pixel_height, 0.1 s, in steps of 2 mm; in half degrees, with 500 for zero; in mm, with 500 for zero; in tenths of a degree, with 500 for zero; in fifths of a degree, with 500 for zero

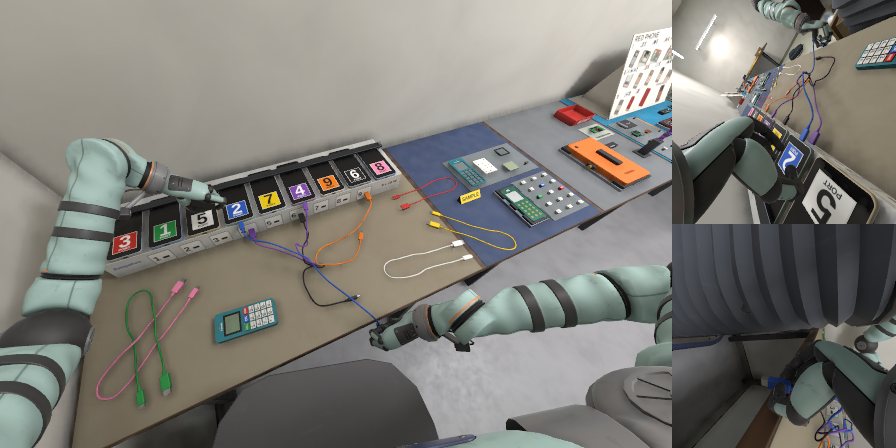R 110 579 122, -28 86 43, -84 0 -55, 0, tips 15 29 90, 16 46 91, 5 36 59. L -284 453 356, 6 99 15, -99 9 -14, 14, tips 14 -21 90, 14 -58 91, 5 -36 62. Base. Head -9 46. Camera 1329, 2 82 58, 100 -2 0

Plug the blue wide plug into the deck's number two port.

R377324388492499494501t501507497i502492496m500500497 L211209438500500500501t500500501i500500500m500500500 B500500500
